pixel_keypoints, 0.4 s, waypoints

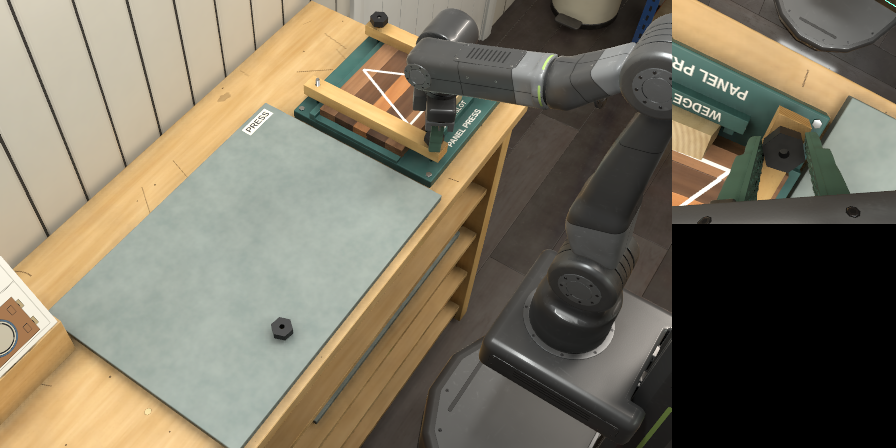R 175 -155 1462, 0 59 81, -7 81 -59, 35. Base. Camera 1175, 0 -59 -81

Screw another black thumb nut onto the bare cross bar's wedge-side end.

R604296500602347503592390497 B500500500
